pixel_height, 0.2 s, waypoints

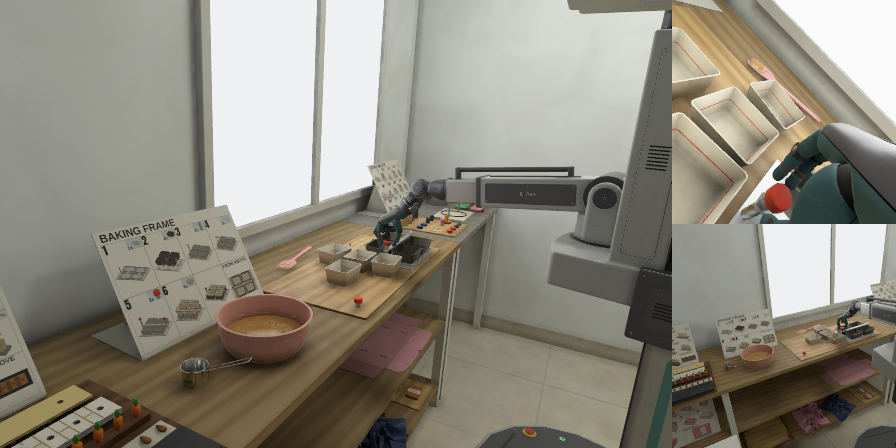R 208 477 1604, 1 100 1, -95 1 31, 33, tips 15 24 122, 24 71 123, 6 72 123, -9 30 76, -18 32 68. Base. Camera 570, 1 25 97, 100 -4 0

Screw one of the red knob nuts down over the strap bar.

R386241093498448501499t500500500i500501500m500500500r500500501l500500502 B500500500
